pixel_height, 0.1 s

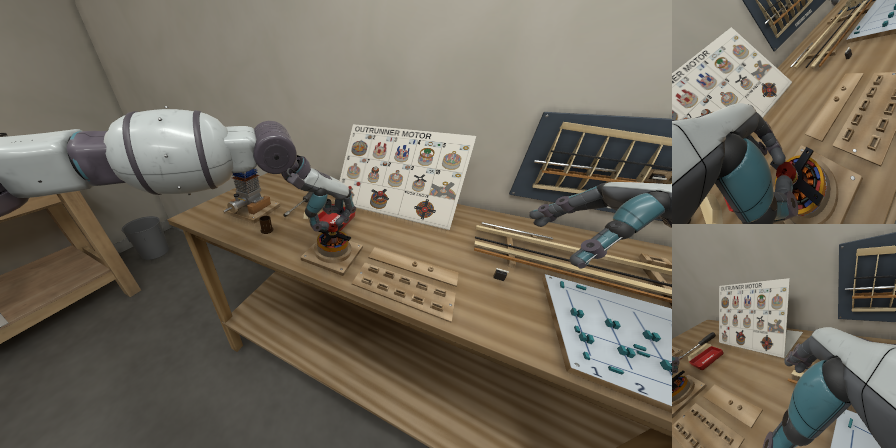R 413 254 366, -66 74 15, 24 1 97, 119, tips 21 -14 152, 30 130 154, 6 130 155. L -10 347 534, 2 100 2, -85 3 -52, 9, tips 24 -36 134, 27 -75 136, 9 -55 79. Base. Head 29 32. Camera 432, 0 54 84, 100 0 0

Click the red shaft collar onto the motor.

R559233177t500500500i500500500m500500500 L331226081500500500491t503478490i503520489m500500501 B500500500 E500500
